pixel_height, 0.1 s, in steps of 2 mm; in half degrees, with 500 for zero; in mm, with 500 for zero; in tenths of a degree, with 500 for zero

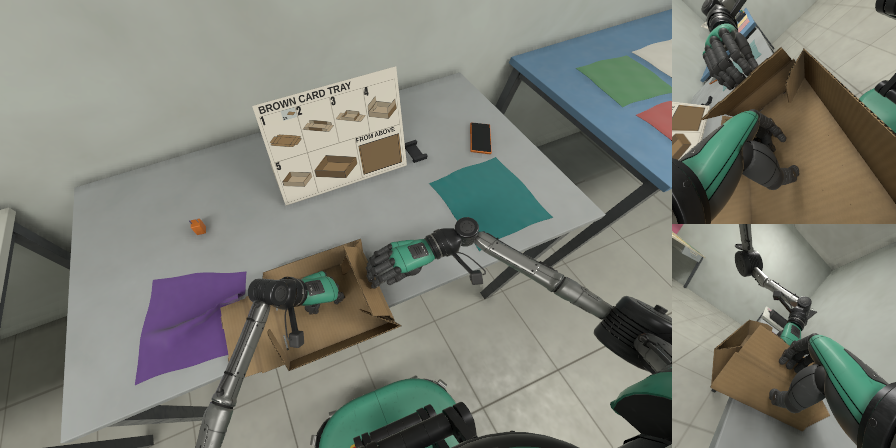R 86 723 269, -56 81 -19, -76 -59 -26, 41, tips 15 19 124, 21 75 126, 4 75 125, -12 75 121, -28 78 109. L -55 784 229, 0 100 0, -92 0 -40, 27, tips 15 -18 124, 15 -75 125, 6 -44 73, -10 -40 64, -21 -39 58. Base. Camera 1601, -3 86 51, 100 4 0

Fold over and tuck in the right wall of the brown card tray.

R383280439500500499510t500495500i500508500m500505500r500506500l500505500 L325307402499500499501t500500501i500499500m500500500r500500500l500499499 B500500500
